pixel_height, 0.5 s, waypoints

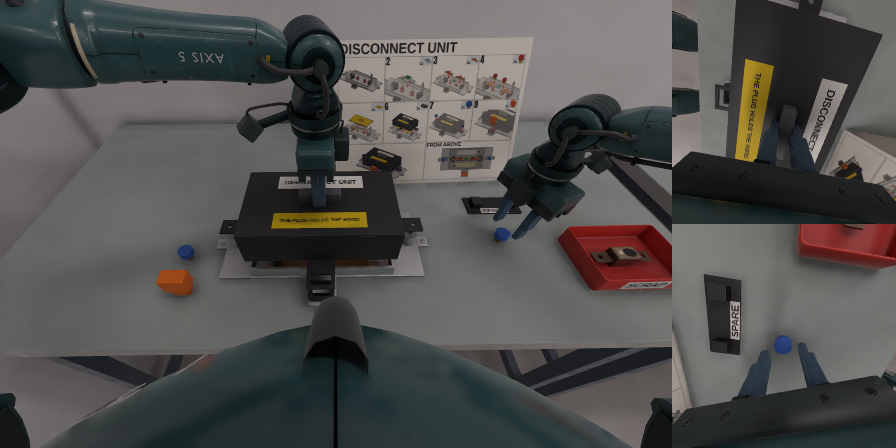R 331 411 345, 0 100 -1, 39 -1 -92, 38. L -28 325 338, -1 100 0, -2 0 100, 16. Base. Head 0 50. Camera 459, 0 77 64, 100 0 0

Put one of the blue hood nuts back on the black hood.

R502232017500501500500 L319200118500500500493 B500500500
